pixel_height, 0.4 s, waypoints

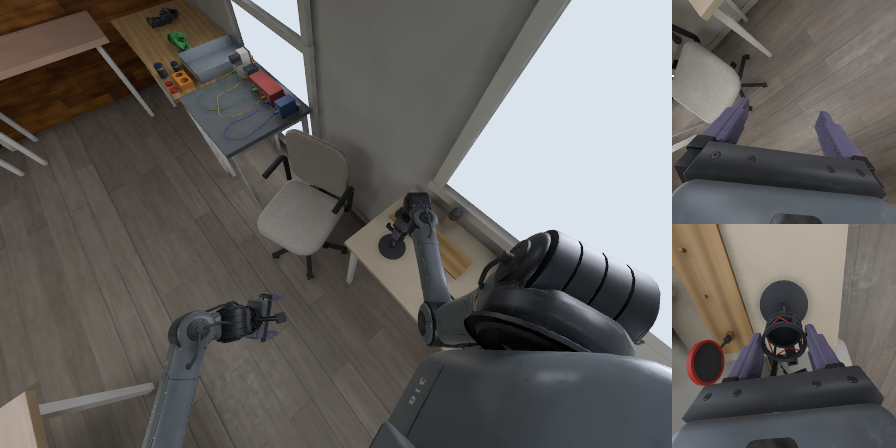R 256 871 404, 0 100 0, -75 0 -66, 58. L -189 799 85, 25 95 19, -10 22 -97, 94. Base. Camera 1046, 0 89 45, 100 0 0

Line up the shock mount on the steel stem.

R400230175500519500488 L274314248 B500500500
